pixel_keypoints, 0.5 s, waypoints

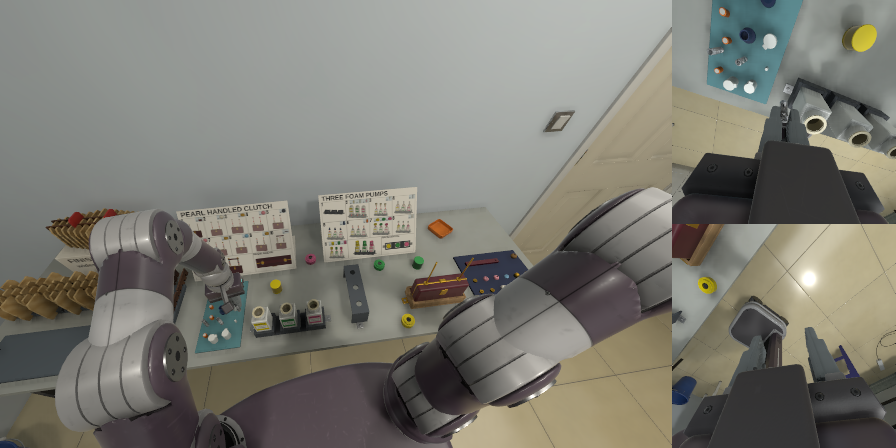R 436 271 582, 1 69 73, 90 32 -31, 53. L -319 250 778, 0 69 72, 95 -23 22, 11. Base. Camera 910, 0 -69 -72

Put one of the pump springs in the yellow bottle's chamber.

R714638499665659500699680500 L406586470420614472413617475 B500500500
